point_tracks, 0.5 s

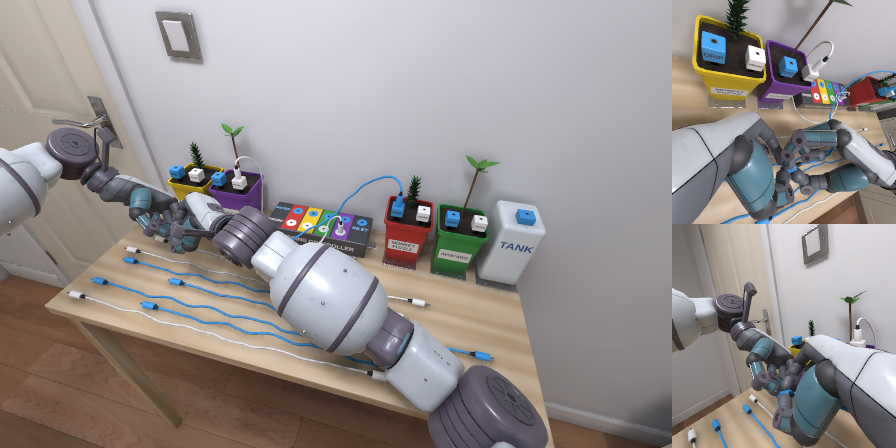R -347 23 677, -74 46 49, -18 -84 52, 2, tips 25 40 133, 27 68 137, 9 56 88. L -354 29 678, 55 79 -25, -35 -5 -93, 1, tips 24 -42 134, 28 -71 137, 8 -56 78. Base. Camera 578, 2 -76 -65
0: (204.4, 206.6, 0.619)
1: (174.2, 237.7, 0.672)
2: (175.1, 229.3, 0.683)
3: (0.025, 0.040, 0.133)
4: (0.027, 0.068, 0.137)
5: (0.009, 0.056, 0.088)
10: (149.2, 193.5, 0.708)
11: (167.4, 236.1, 0.668)
12: (175.6, 236.2, 0.688)
13: (0.024, -0.042, 0.134)
14: (0.028, -0.071, 0.137)
15: (0.008, -0.056, 0.078)
base: (0.000, 0.000, 0.000)

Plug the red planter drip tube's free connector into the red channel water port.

0: (204.3, 206.9, 0.619)
1: (174.1, 237.9, 0.672)
2: (174.9, 230.0, 0.683)
3: (0.027, 0.064, 0.121)
4: (0.033, 0.043, 0.119)
5: (0.009, 0.056, 0.083)
10: (141.1, 194.6, 0.716)
11: (156.1, 236.7, 0.670)
12: (169.4, 236.8, 0.702)
13: (0.025, -0.033, 0.134)
14: (0.027, -0.082, 0.135)
15: (0.008, -0.054, 0.085)
